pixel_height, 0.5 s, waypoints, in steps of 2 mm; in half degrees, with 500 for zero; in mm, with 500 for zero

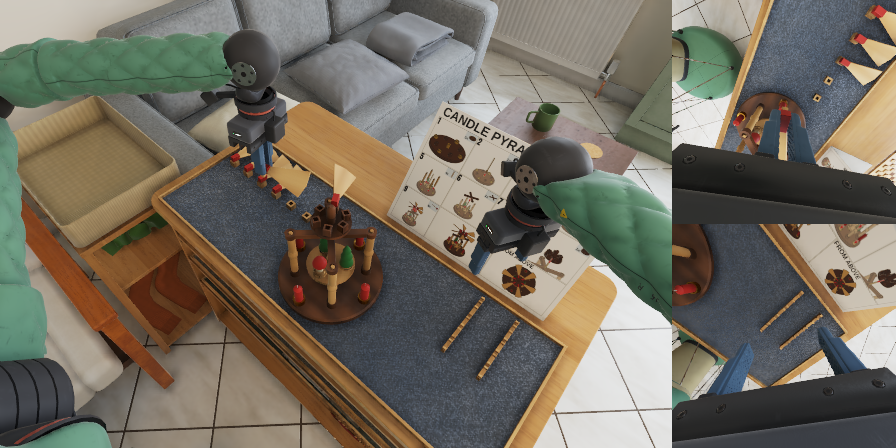R 285 578 376, 0 100 0, 95 0 30, 80. L -129 552 569, -3 100 -6, 49 6 87, 11. Camera 1566, 1 79 61, 100 -2 0

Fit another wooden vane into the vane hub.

R498258494500499500500 L283182531497591494489
